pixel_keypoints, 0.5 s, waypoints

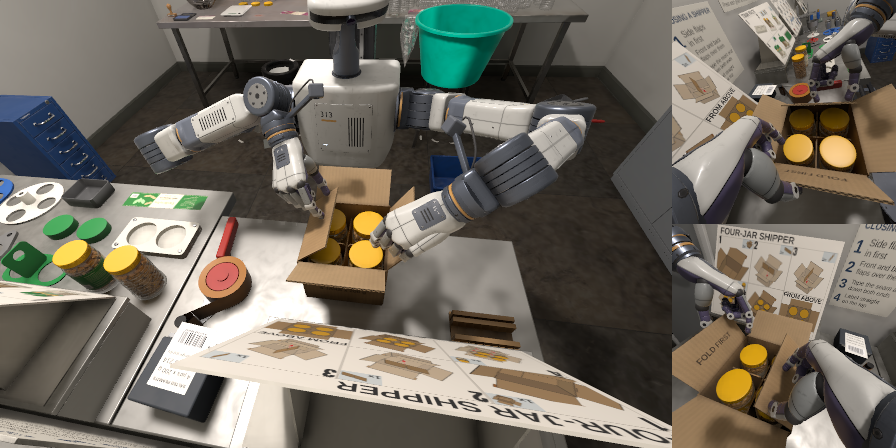R -27 -46 613, 54 60 59, -15 76 -63, 32, tips 14 15 124, 15 80 125, 6 43 74, -10 40 66, -22 39 60. L 107 23 542, -7 36 93, 93 -31 19, 41, tips 14 -7 124, 15 -84 125, 6 -44 75, -10 -40 66, -22 -39 60. Base. Camera 635, -5 -64 -76

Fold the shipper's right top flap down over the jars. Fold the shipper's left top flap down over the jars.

R461429553497471548493501545t502499500i500499500m500500500r500500501l501500500 L522482554526512542500527545t502497500i500500500m500500500r500500499l501501500 B500500500
